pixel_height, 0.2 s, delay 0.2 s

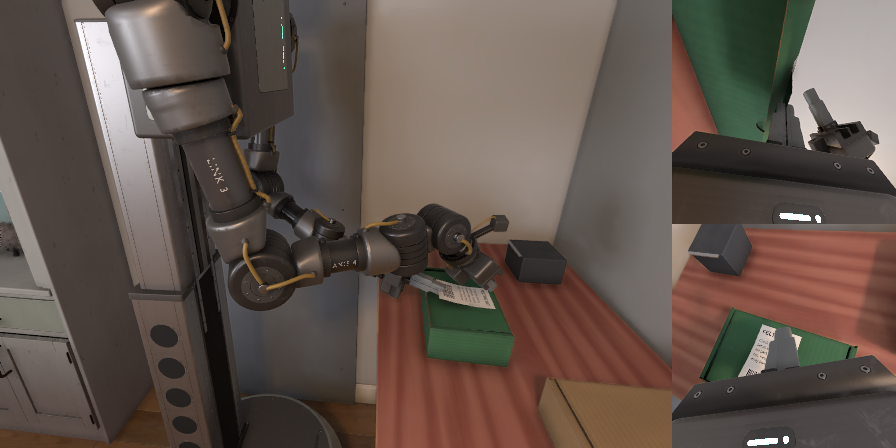R 314 391 620, 63 72 29, 37 5 -93, 0. L 226 426 659, 88 20 -44, 21 -98 -3, 0. Base. Camera 513, 0 38 92, 100 0 0

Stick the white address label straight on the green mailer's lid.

R486292091500500500501 L438287088500500500500 B500500500
